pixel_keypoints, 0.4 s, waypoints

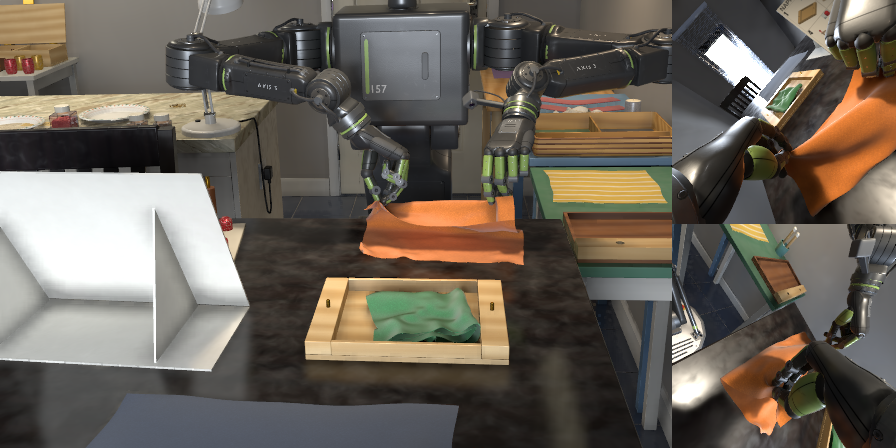R 92 -45 1509, 2 99 13, 99 -4 14, 0, tips 17 35 123, 24 46 124, 5 40 121, -10 43 56, -22 42 51. L 285 -48 1448, 1 99 13, 49 -12 87, 0, tips 17 -56 119, 24 -65 125, 4 -33 117, -10 -43 56, -22 -42 51. Base. Camera 1482, -4 -94 -35

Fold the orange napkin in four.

R549389498542489487556489489t502527487i494485492m499491494r500500500l500500500 L662392498662495489661495488t502482488i498515495m500501500r500500500l501501500 B500500500
